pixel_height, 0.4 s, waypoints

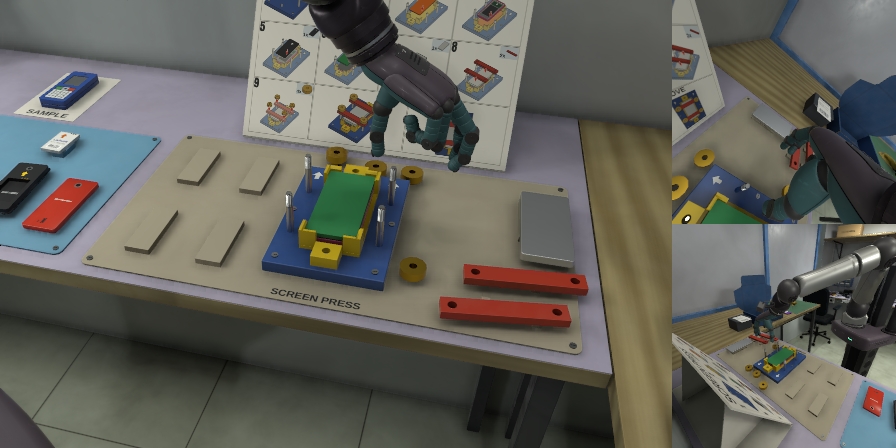R 100 386 625, 0 100 0, 97 0 -23, 75, tips 15 2 125, 24 92 126, 7 92 125, -10 40 66, -22 39 59. Camera 503, 1 62 78, 100 -2 0

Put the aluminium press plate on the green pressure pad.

R550168100499500499501t500499500i500500500m500500500r500500500l501500500
